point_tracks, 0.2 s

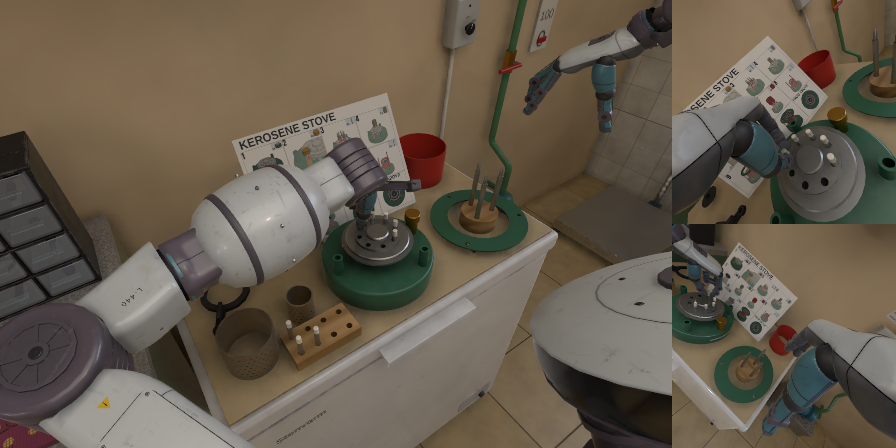R 461 -219 811, 6 75 66, -75 -40 53, 119, tips 21 -14 152, 30 130 154, 6 130 155. L 52 -12 873, 5 69 72, 6 72 -69, 0, tips 22 -44 153, 25 -72 154, 9 -56 79. Camera 720, -5 -75 -66
0: (586.7, 51.6, 0.733)
1: (604.0, 122.8, 0.775)
2: (530.9, 104.8, 0.848)
3: (0.021, -0.014, 0.152)
4: (0.030, 0.130, 0.154)
5: (0.006, 0.130, 0.155)
10: (358.8, 174.0, 0.786)
11: (359.6, 220.8, 0.866)
12: (358.6, 214.2, 0.880)
13: (0.022, -0.044, 0.153)
14: (0.025, -0.072, 0.154)
15: (0.009, -0.056, 0.079)

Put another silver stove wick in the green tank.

0: (586.7, 51.5, 0.733)
1: (604.0, 122.8, 0.775)
2: (530.9, 104.7, 0.848)
10: (358.8, 173.7, 0.786)
11: (359.6, 220.5, 0.866)
12: (358.7, 213.9, 0.880)
13: (0.022, -0.043, 0.153)
14: (0.024, -0.072, 0.154)
